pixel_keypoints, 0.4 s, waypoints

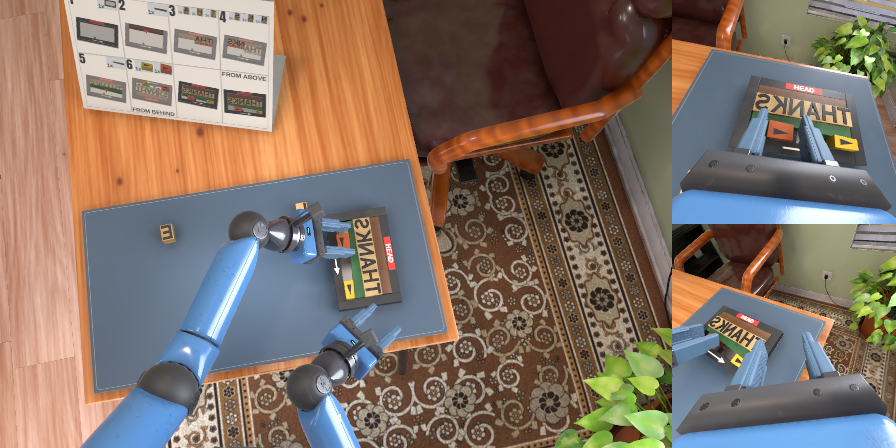R 84 183 1372, 57 -38 73, 72 66 -22, 50. L 17 32 1474, 78 8 63, 15 94 -31, 44. Base. Camera 2211, 0 -32 -95

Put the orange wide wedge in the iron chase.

R508694500 L454516458510557454502487462 B500500500
